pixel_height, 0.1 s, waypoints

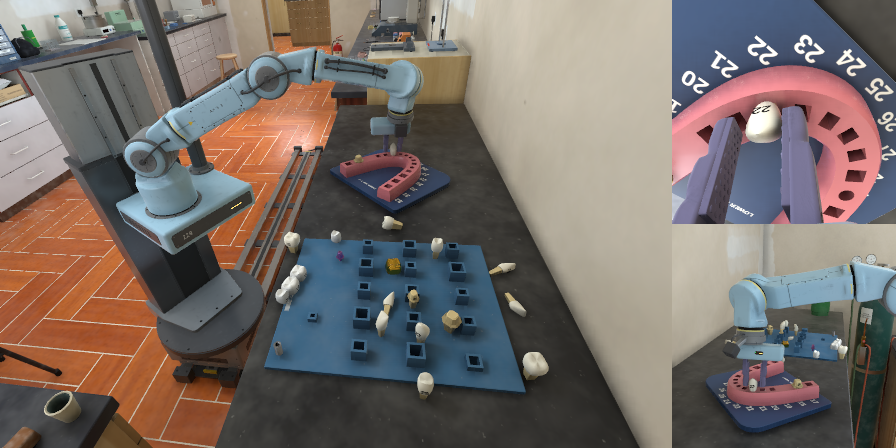R 153 422 906, 0 98 18, 100 1 -3, 27. Camera 491, -4 61 79, 100 6 0

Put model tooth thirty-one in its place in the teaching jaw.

R397143078500500500500
